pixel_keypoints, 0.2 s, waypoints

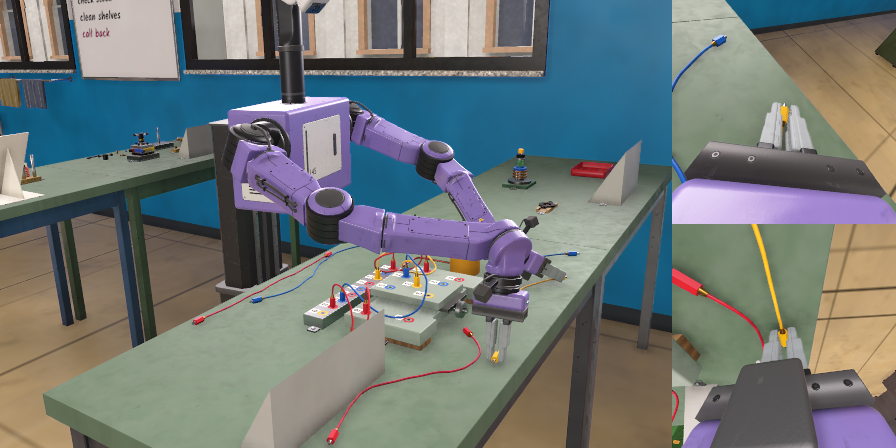R 304 245 1197, -5 99 14, 89 10 -44, 12. L 549 124 1570, 84 38 38, 29 26 -92, 12. Base. Camera 605, -3 -96 -29

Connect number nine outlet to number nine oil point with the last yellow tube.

R658604492650695487661697494 L683547500721575504715571497 B500500500
